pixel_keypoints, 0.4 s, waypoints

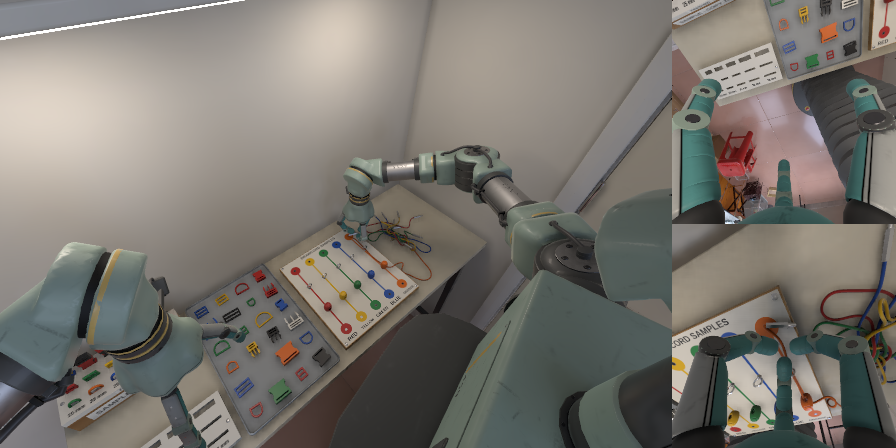R 67 32 984, 1 69 73, 97 17 -16, 16, tips 0 -16 132, 14 8 133, -14 9 133. L -204 222 434, 1 69 73, 62 -57 54, 142, tips 0 82 147, 71 -41 147, -71 -41 147. Base. Camera 1537, -1 -69 -73

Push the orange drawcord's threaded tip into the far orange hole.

R520473532512510530522513531t500500500i500500500m500499500 L321681500 B500500500
